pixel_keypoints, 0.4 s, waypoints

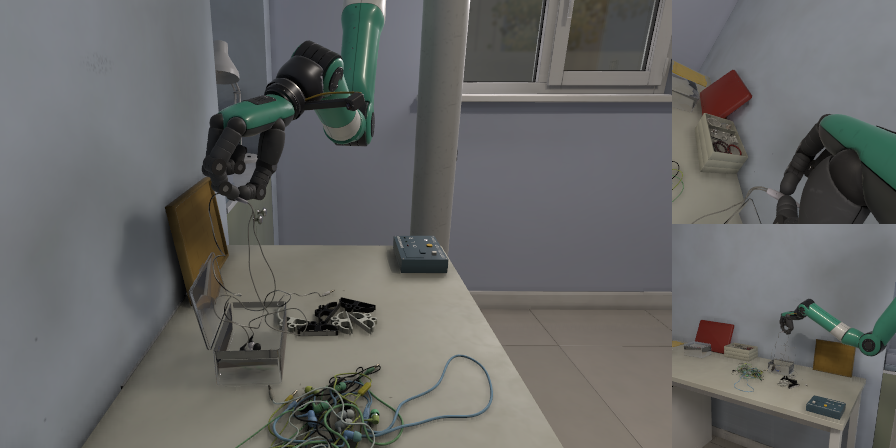R -142 -32 604, -25 97 2, -55 -12 -83, 0, tips 24 44 133, 28 67 135, 9 56 78. Camera 405, 0 -95 -31

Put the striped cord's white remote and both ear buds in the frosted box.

R424386504401509523393509520t500504499i500496499m500500500
